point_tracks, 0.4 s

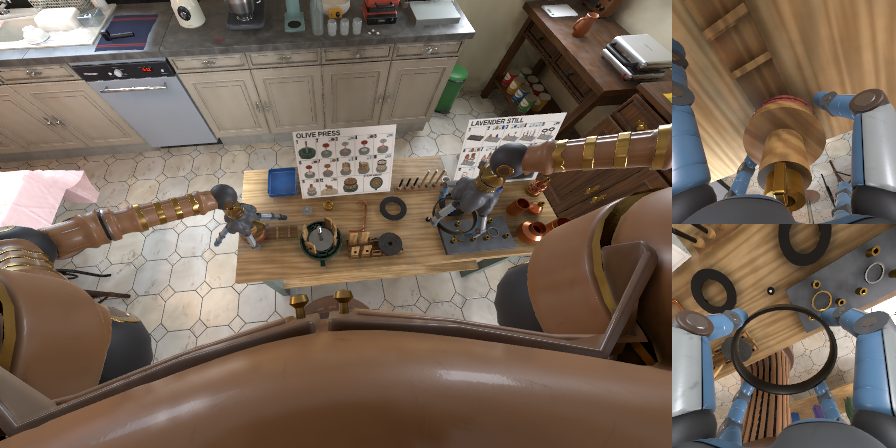R 418 -34 811, 0 42 91, 37 84 -39, 140, tips 0 -79 180, 79 0 179, 0 80 179, -80 0 179. L -354 34 985, 0 42 91, 41 83 -39, 116, tips 0 68 179, 146 0 157, 0 -67 179, -146 0 157. Base. Camera 1743, 0 -42 -91
0: (472.4, 195.3, 0.702)
1: (441.4, 195.3, 0.842)
2: (467.6, 233.0, 0.779)
3: (0.000, -0.079, 0.180)
4: (0.079, 0.000, 0.179)
5: (0.000, 0.080, 0.179)
6: (-0.080, 0.000, 0.179)
10: (241.5, 218.7, 0.876)
11: (256.3, 244.7, 0.959)
12: (247.8, 218.0, 1.011)
13: (0.000, 0.068, 0.179)
14: (0.146, 0.000, 0.157)
15: (0.000, -0.067, 0.179)
16: (-0.146, 0.000, 0.157)
base: (0.000, 0.000, 0.000)

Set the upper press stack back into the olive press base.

0: (472.5, 195.2, 0.701)
1: (442.6, 196.9, 0.838)
2: (466.4, 231.1, 0.781)
3: (-0.001, -0.061, 0.179)
4: (0.045, 0.004, 0.175)
5: (-0.002, 0.043, 0.175)
6: (-0.042, 0.003, 0.174)
10: (242.7, 219.9, 0.886)
11: (257.0, 245.7, 0.968)
12: (248.8, 219.0, 1.021)
14: (0.145, 0.000, 0.157)
15: (0.000, -0.068, 0.179)
16: (-0.146, 0.000, 0.158)
